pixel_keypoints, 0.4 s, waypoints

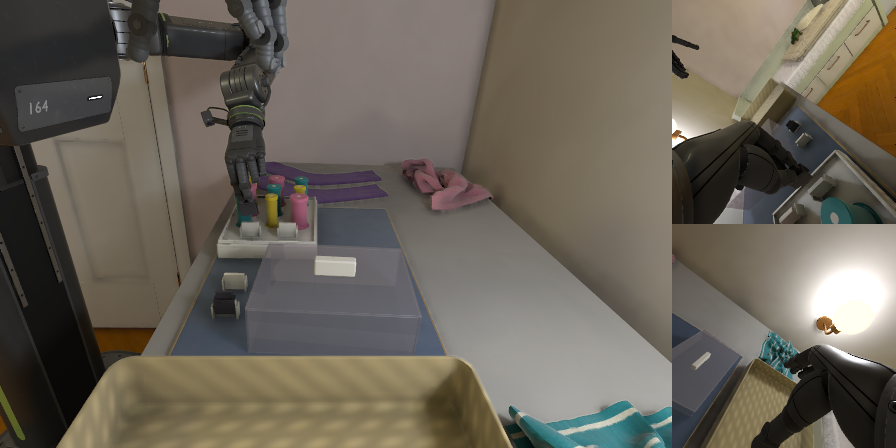R -92 -121 259, -5 90 44, 99 10 -10, 81, tips 13 -10 103, 18 89 104, 3 90 105, -11 90 102, -24 88 86. L -156 -50 642, 11 94 34, -3 -33 94, 0, tips 12 -33 104, 20 -44 106, 4 -45 105, -8 -34 48, -18 -34 43. Base. Camera 1143, 5 -90 -43

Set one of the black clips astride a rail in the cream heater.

R346062499 L397357516412458516409463517t502486495i498508497m500505497r499499499l500499499 B500500500
